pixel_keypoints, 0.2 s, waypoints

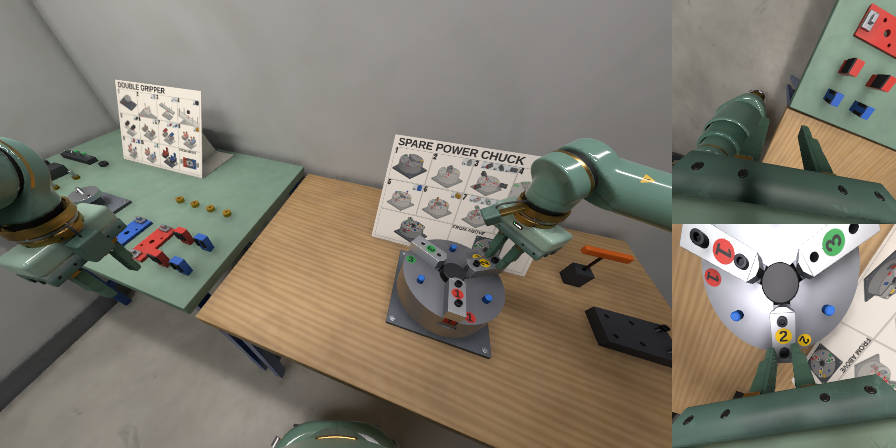R 340 71 472, 0 70 72, -33 -67 66, 20. L -373 92 384, 0 69 72, 18 -71 68, 42. Base. Camera 538, 0 -69 -72

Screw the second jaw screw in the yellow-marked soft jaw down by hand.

R694488499664553515655544484 L221508500 B500500500
